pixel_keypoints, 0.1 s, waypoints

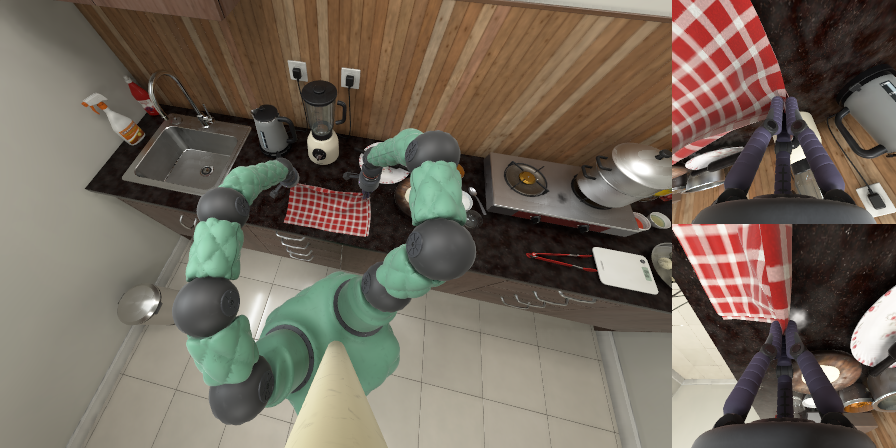R 132 -127 999, 0 42 91, -30 -86 40, 5. L -197 -191 1027, -3 0 100, -97 -23 -3, 5. Camera 976, 0 -41 -91

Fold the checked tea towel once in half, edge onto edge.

R533429580529454574528451568 L459431579461433570463434569
